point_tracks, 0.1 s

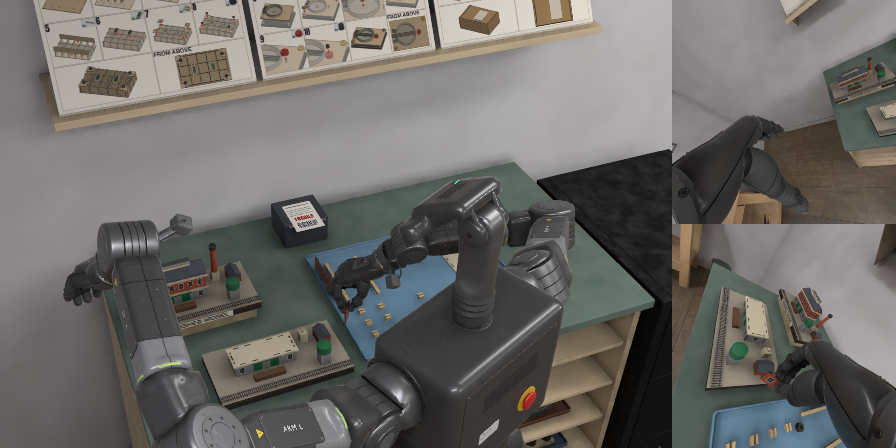R 27 181 1985, -10 78 62, -98 -18 7, 0, tips 15 41 124, 24 55 125, 6 54 126, -10 41 57, -21 38 54. L -345 134 1397, -1 80 60, 71 43 -56, 96, tips 15 12 123, 21 -106 124, 4 -106 125, -13 -107 122, -28 -104 102. Base. Camera 1454, 1 -80 -60
0: (353.7, 264.1, 1.911)
1: (351.8, 305.9, 1.984)
2: (342.9, 304.1, 1.985)
3: (0.015, 0.041, 0.124)
4: (0.024, 0.055, 0.125)
5: (0.006, 0.054, 0.126)
6: (-0.010, 0.041, 0.057)
7: (-0.021, 0.038, 0.054)
10: (101.7, 249.1, 1.325)
11: (134.7, 328.0, 1.364)
12: (92.4, 291.8, 1.429)
13: (0.015, 0.012, 0.123)
14: (0.021, -0.106, 0.124)
15: (0.004, -0.106, 0.125)
16: (-0.013, -0.107, 0.122)
17: (-0.028, -0.104, 0.102)
base: (0.000, 0.000, 0.000)

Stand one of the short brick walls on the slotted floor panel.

0: (326.3, 266.1, 1.889)
1: (324.2, 308.4, 1.961)
2: (315.1, 308.4, 1.958)
3: (0.016, 0.054, 0.120)
4: (0.023, 0.049, 0.123)
5: (0.006, 0.047, 0.122)
6: (-0.010, 0.041, 0.056)
7: (-0.020, 0.039, 0.054)
10: (101.2, 249.3, 1.325)
11: (134.3, 328.1, 1.364)
12: (92.0, 291.9, 1.430)
